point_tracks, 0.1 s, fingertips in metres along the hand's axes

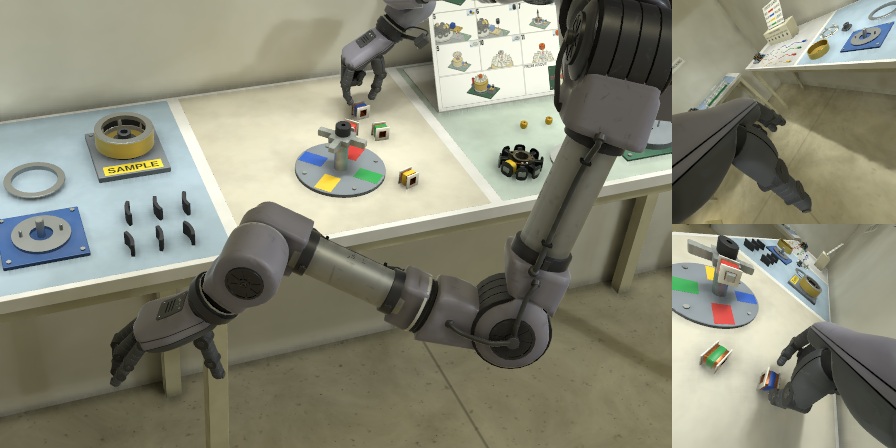R 50 -265 2098, -6 79 61, -94 16 -30, 20, tips 15 22 124, 23 71 126, 5 43 74, -11 40 66, -27 38 59. L -208 178 1285, -5 79 62, 99 12 -7, 96, tips 15 12 123, 26 -105 124, 5 -106 125, -16 -106 122, -40 -102 103. Base. Camera 1131, 5 -79 -62
0: (363.4, 42.6, 2.024)
1: (368.3, 93.4, 2.104)
2: (350.0, 95.8, 2.092)
3 thumb: (0.015, 0.022, 0.124)
4 index: (0.023, 0.071, 0.126)
5 middle: (0.005, 0.043, 0.074)
6 ring: (-0.011, 0.040, 0.066)
7 little: (-0.027, 0.038, 0.059)
10: (166.4, 293.1, 1.211)
11: (215.9, 369.6, 1.281)
12: (126.2, 357.5, 1.288)
13 thumb: (0.015, 0.012, 0.123)
14 index: (0.026, -0.105, 0.124)
15 middle: (0.005, -0.106, 0.125)
16 ring: (-0.016, -0.106, 0.122)
17 little: (-0.040, -0.102, 0.103)
base: (0.000, 0.000, 0.000)

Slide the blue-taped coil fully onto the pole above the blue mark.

0: (363.0, 50.1, 2.033)
1: (367.6, 100.5, 2.113)
2: (350.0, 102.9, 2.101)
3 thumb: (0.015, 0.023, 0.124)
4 index: (0.023, 0.070, 0.126)
7 little: (-0.027, 0.037, 0.059)
10: (166.2, 293.1, 1.210)
11: (215.8, 369.6, 1.280)
12: (126.0, 357.6, 1.288)
